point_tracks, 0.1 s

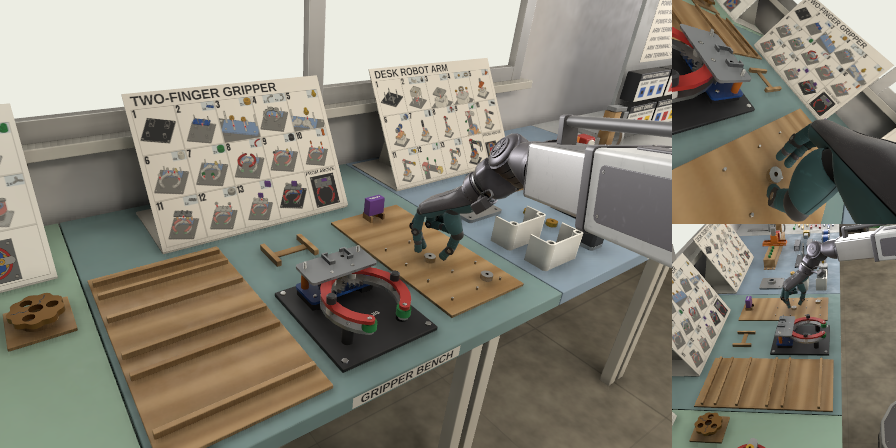R 179 46 940, -5 88 47, -80 -32 51, 32, tips 15 24 122, 24 71 123, 6 71 123, -8 31 79, -18 32 71. Base. Camera 510, 5 -88 -48
0: (440.9, 189.0, 0.883)
1: (443.7, 252.6, 0.927)
2: (418.8, 243.0, 0.953)
3: (0.015, 0.024, 0.122)
4: (0.024, 0.071, 0.123)
5: (0.006, 0.071, 0.123)
6: (-0.008, 0.031, 0.079)
7: (-0.018, 0.032, 0.071)
base: (0.000, 0.000, 0.000)

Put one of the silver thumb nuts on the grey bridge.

0: (439.7, 193.9, 0.888)
1: (442.7, 257.0, 0.932)
2: (417.7, 247.2, 0.958)
3: (0.015, 0.023, 0.122)
6: (-0.009, 0.031, 0.077)
7: (-0.018, 0.033, 0.070)
